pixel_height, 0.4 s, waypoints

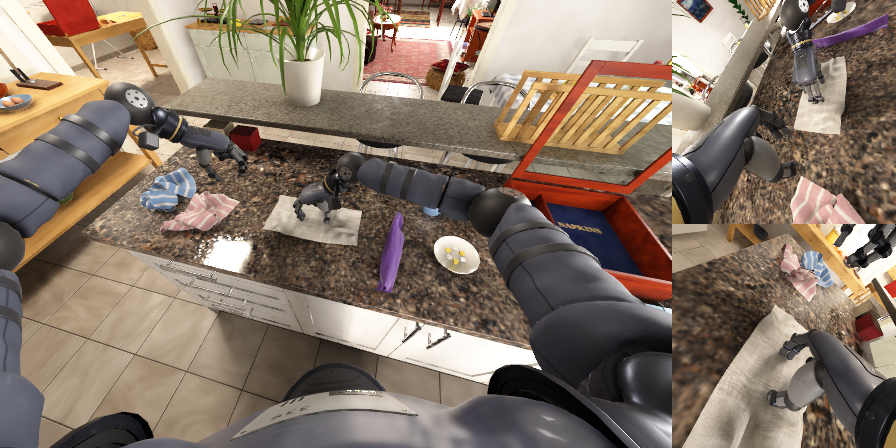R -68 532 445, -1 100 -1, -97 0 23, 60, tips 15 9 124, 24 84 125, 6 84 125, -10 40 66, -21 39 60. L -286 387 475, 2 100 1, -91 2 -42, 44, tips 15 -17 124, 23 -76 125, 6 -77 125, -10 -40 66, -22 -39 59. Base. Head -6 52. Camera 547, 0 78 62, 100 0 0

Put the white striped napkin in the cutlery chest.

R313218006500499501499t500500500i500500500m500500500r500500500l500500499 L228173160500500500501t500501500i500500500m500501500l500500499 B500500500 E502500
